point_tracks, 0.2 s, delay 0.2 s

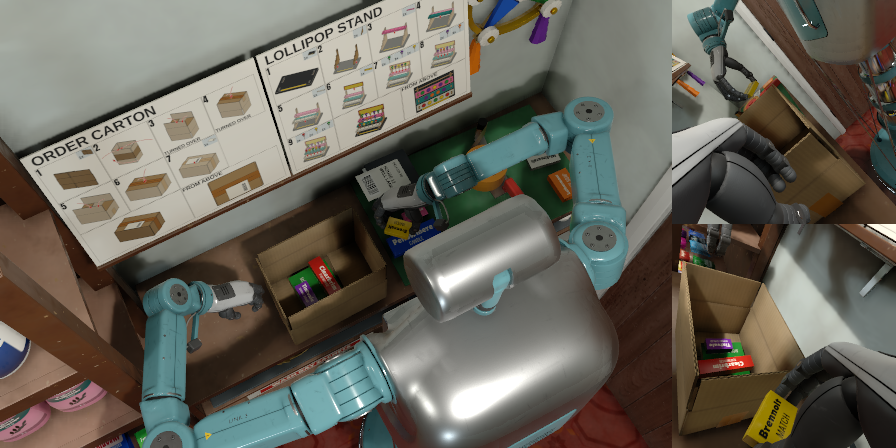R 133 4 1580, 3 58 81, -93 -28 23, 48, tips 14 14 124, 21 76 125, 4 77 125. L -189 179 1518, 11 40 91, -87 48 -11, 24, tips 15 -27 124, 21 -66 125, 4 -66 125. Base. Camera 1648, -5 -43 -90
0: (398.7, 190.7, 1.482)
1: (411.5, 229.2, 1.572)
2: (381.5, 220.5, 1.588)
3: (0.014, 0.014, 0.124)
4: (0.021, 0.076, 0.125)
5: (0.004, 0.077, 0.125)
10: (230.3, 290.9, 1.408)
11: (234.8, 314.3, 1.515)
12: (253.5, 303.9, 1.520)
13: (0.015, -0.027, 0.124)
14: (0.021, -0.066, 0.125)
15: (0.004, -0.066, 0.125)
base: (0.000, 0.000, 0.000)

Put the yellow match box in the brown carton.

0: (347.1, 220.9, 1.460)
1: (366.9, 251.0, 1.555)
2: (342.5, 254.4, 1.560)
3: (0.015, 0.023, 0.123)
4: (0.021, 0.070, 0.124)
5: (0.004, 0.074, 0.124)
10: (230.3, 291.0, 1.408)
11: (234.8, 314.4, 1.515)
12: (253.5, 303.9, 1.520)
15: (0.004, -0.067, 0.125)
